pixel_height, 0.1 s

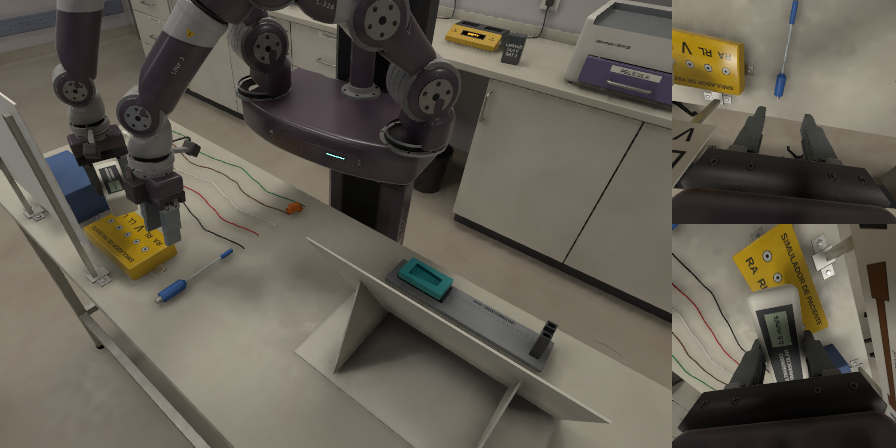R -471 536 728, 0 100 0, -83 0 -56, 52. L -303 507 552, -8 99 -13, 78 -1 -62, 50. Base. Camera 683, 2 66 75, 100 -3 0

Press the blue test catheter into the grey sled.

R113182148500500500490 L161250121499501503500 B500500500
